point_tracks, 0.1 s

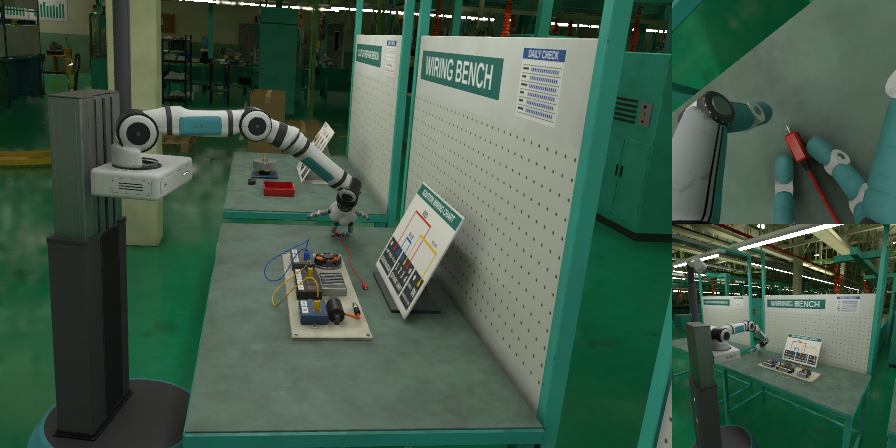R 10 14 2466, -15 53 83, 7 85 -53, 43, tips 0 -30 147, 113 -37 129, 18 24 146, -17 24 146, -112 -36 129. Base. Camera 1531, 6 -96 -27
0: (342.8, 209.1, 2.365)
1: (337.1, 219.5, 2.482)
2: (338.3, 233.9, 2.449)
3: (0.000, -0.030, 0.147)
4: (0.113, -0.037, 0.129)
5: (0.018, 0.024, 0.146)
6: (-0.017, 0.024, 0.146)
7: (-0.112, -0.036, 0.129)
base: (0.000, 0.000, 0.000)

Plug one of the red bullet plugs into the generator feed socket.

0: (342.9, 210.8, 2.368)
1: (337.0, 221.2, 2.485)
2: (338.3, 235.3, 2.452)
3: (0.000, -0.028, 0.147)
5: (0.017, 0.024, 0.146)
6: (-0.017, 0.023, 0.146)
7: (-0.113, -0.036, 0.129)
